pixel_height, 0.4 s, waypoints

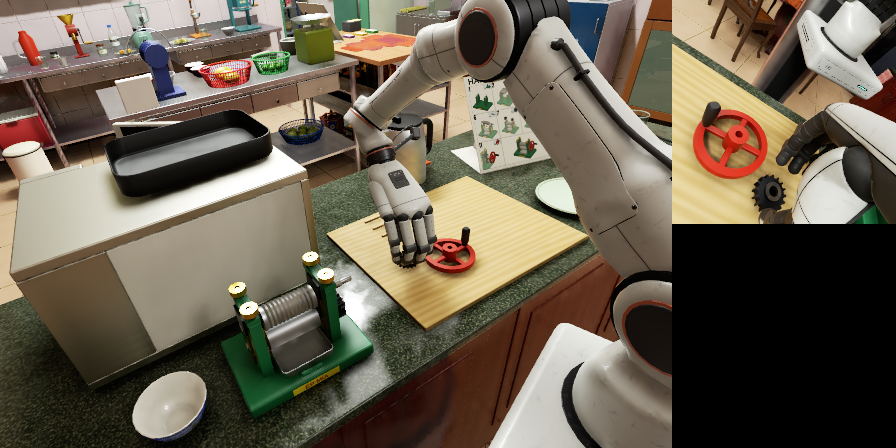R 115 566 732, -1 100 0, 42 0 -91, 60, tips 21 26 176, 30 107 178, 6 107 178, -18 108 173, -39 110 155. Base. Camera 626, -5 56 83, 100 9 0

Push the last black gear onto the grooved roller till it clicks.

R408251038500500500501t500499500i500500500m500500500r500500500l500500500 B500500500
